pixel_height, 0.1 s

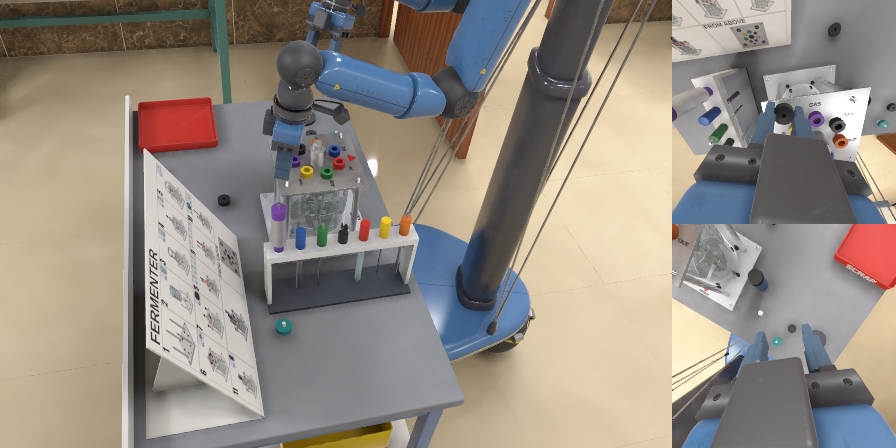R 8 730 1228, -25 91 -34, -80 0 59, 50. L -48 738 861, -11 99 1, 9 0 100, 27. Base. Camera 959, 5 72 70, 100 -7 0

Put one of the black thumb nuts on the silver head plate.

L286169219499493499475 B500500500
